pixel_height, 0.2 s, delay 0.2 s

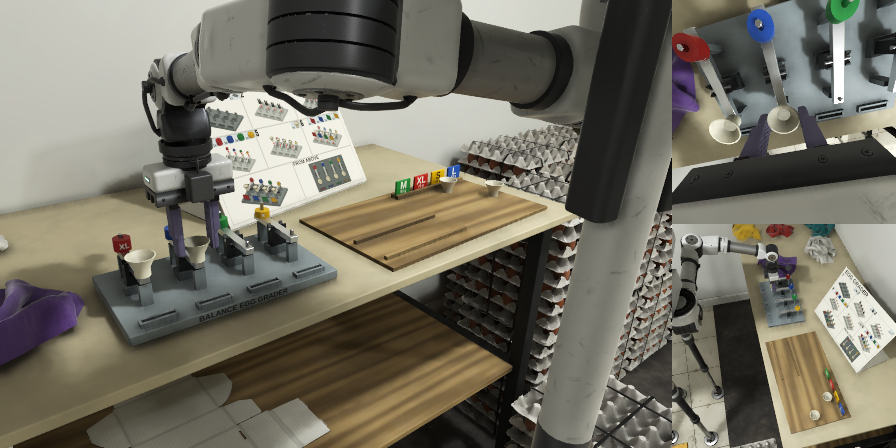R -198 329 701, 0 100 0, 81 0 58, 39. Base. Camera 423, 0 39 92, 100 -1 0

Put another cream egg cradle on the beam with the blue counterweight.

R195242094500500500512
